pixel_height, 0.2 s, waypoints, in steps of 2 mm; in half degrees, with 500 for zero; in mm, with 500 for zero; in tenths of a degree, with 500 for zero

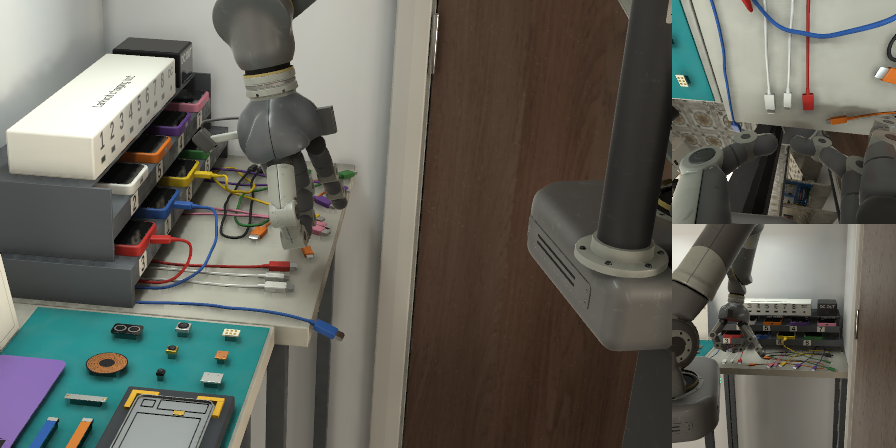R -19 510 1149, 23 96 -15, 14 12 98, 14, tips 0 -20 158, 30 118 162, 0 18 160, -30 125 157. Base. Camera 1415, 2 39 92, 100 -4 0

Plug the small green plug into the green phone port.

R302237453500500500501t500500500i500506494m500500500r500500500 B500500500
